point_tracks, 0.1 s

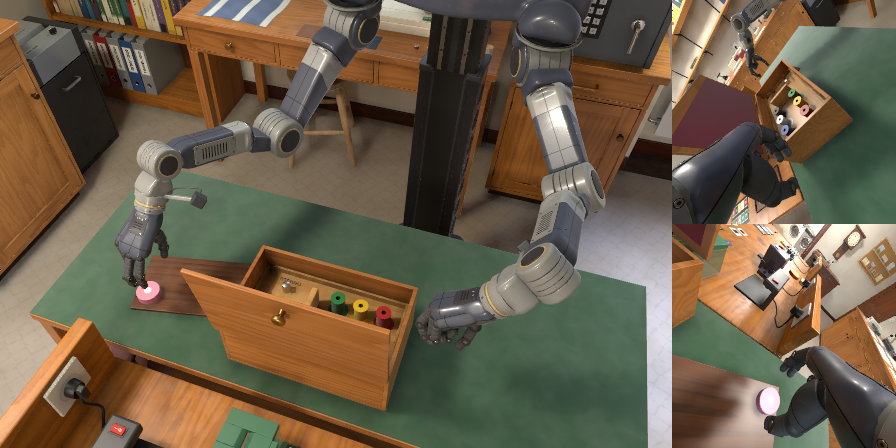R -385 91 1173, -5 64 77, -40 69 -60, 66, tips 15 6 125, 24 87 126, 7 87 125, -10 41 66, -21 40 59. L 191 198 962, -5 80 60, 93 25 -25, 30, tips 15 -24 124, 24 -70 126, 6 -69 125, -10 -40 66, -22 -39 60. Base. Camera 1040, -2 -67 -75
0: (139.0, 230.7, 1.080)
1: (163.4, 251.7, 1.198)
2: (138.7, 282.0, 1.147)
3: (0.015, 0.006, 0.125)
4: (0.024, 0.087, 0.126)
5: (0.007, 0.087, 0.125)
6: (-0.010, 0.041, 0.066)
7: (-0.021, 0.040, 0.059)
10: (458.7, 287.6, 0.890)
11: (460.1, 342.7, 0.956)
12: (431.4, 333.8, 0.969)
13: (0.015, -0.024, 0.124)
14: (0.024, -0.070, 0.126)
15: (0.006, -0.069, 0.125)
16: (-0.010, -0.040, 0.066)
17: (-0.022, -0.039, 0.060)
base: (0.000, 0.000, 0.000)

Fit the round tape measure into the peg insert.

0: (131.6, 240.2, 1.099)
1: (157.2, 260.0, 1.217)
2: (129.5, 288.7, 1.167)
4: (0.024, 0.088, 0.126)
5: (0.007, 0.086, 0.125)
6: (-0.010, 0.041, 0.065)
7: (-0.021, 0.040, 0.058)
10: (458.8, 287.8, 0.890)
11: (460.2, 342.8, 0.956)
12: (431.6, 333.9, 0.969)
17: (-0.021, -0.039, 0.060)
